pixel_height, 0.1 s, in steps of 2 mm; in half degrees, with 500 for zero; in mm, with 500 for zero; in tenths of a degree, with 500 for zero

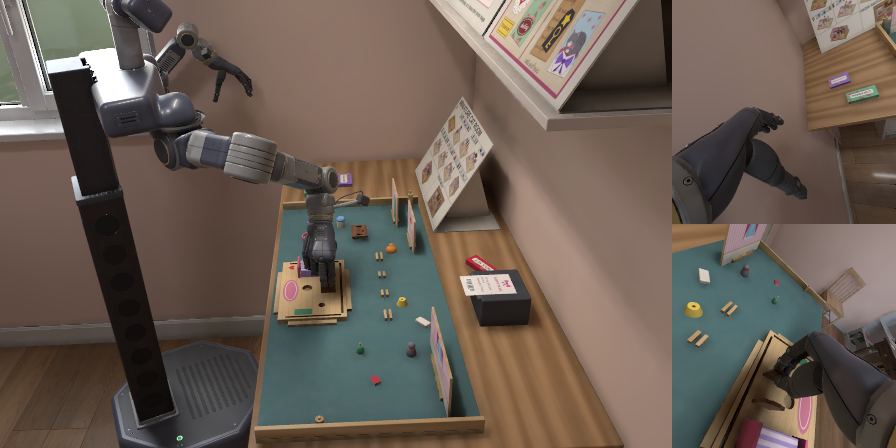R -56 833 1204, -2 100 0, -3 0 -100, 1, tips 14 38 125, 24 53 125, 6 55 125, -10 42 57, -21 41 52. L -370 607 1962, 0 100 0, -91 0 -43, 96, tips 15 12 123, 21 -106 124, 4 -106 125, -13 -107 122, -28 -104 102. Base. Camera 1697, -2 49 87, 100 4 0

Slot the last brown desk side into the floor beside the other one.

R327278432500500500499t500502500i500499500m500499500r500500500l500500501 L232095545 B500500500
